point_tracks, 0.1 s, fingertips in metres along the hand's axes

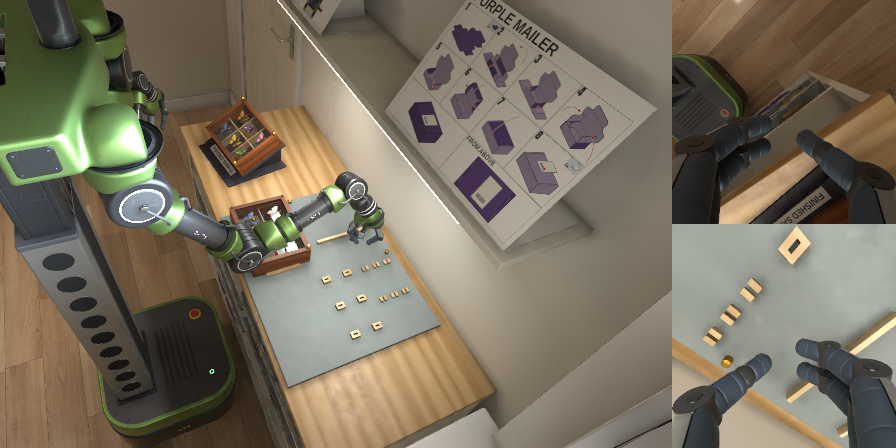R 87 49 1431, -10 59 80, -96 -28 9, 21, tips 0 -20 145, 12 19 146, -12 18 146. L -646 -348 1645, -11 66 75, 33 -68 65, 22, tips 0 20 145, 12 -19 146, -12 -19 147. Base. Camera 1982, 11 -65 -75
0: (368.6, 215.5, 1.335)
1: (368.7, 240.3, 1.429)
2: (356.3, 236.6, 1.432)
3 thumb: (0.000, -0.020, 0.145)
4 index: (0.012, 0.019, 0.146)
5 middle: (-0.012, 0.018, 0.146)
10: (151.8, 99.6, 1.555)
11: (161.6, 124.7, 1.658)
12: (154.8, 131.0, 1.631)
13 thumb: (0.000, 0.020, 0.145)
14 index: (0.012, -0.019, 0.146)
15 middle: (-0.012, -0.019, 0.147)
base: (0.000, 0.000, 0.000)

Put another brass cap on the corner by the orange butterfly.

0: (388.2, 219.4, 1.360)
1: (387.7, 242.3, 1.457)
2: (375.3, 238.7, 1.460)
4 index: (0.012, 0.018, 0.147)
5 middle: (-0.012, 0.017, 0.146)
10: (151.8, 99.6, 1.555)
11: (161.5, 124.8, 1.658)
12: (154.9, 131.0, 1.632)
13 thumb: (0.000, 0.019, 0.146)
15 middle: (-0.012, -0.018, 0.146)
